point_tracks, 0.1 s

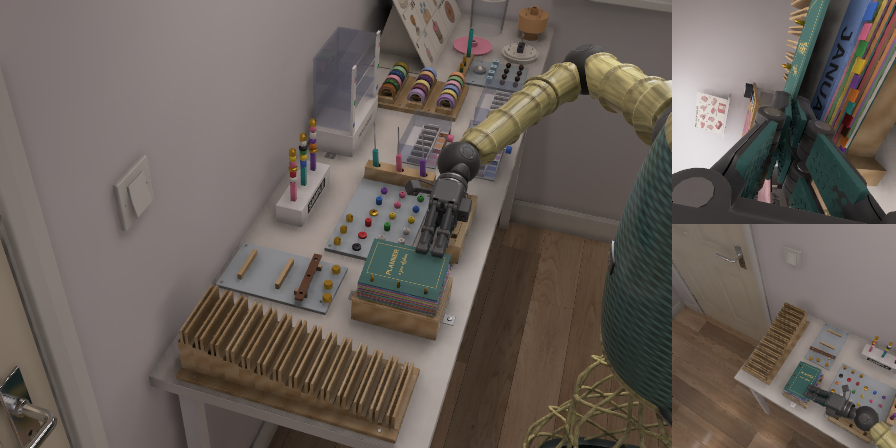R 176 48 1478, -32 75 -59, 6 63 77, 2. Base. Camera 1091, 1 -77 -64
0: (445.0, 201.9, 1.548)
1: (430.1, 245.4, 1.469)
2: (429.7, 252.6, 1.486)
base: (0.000, 0.000, 0.000)

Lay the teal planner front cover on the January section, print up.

0: (445.0, 201.8, 1.549)
1: (430.2, 242.9, 1.464)
2: (429.6, 255.0, 1.493)
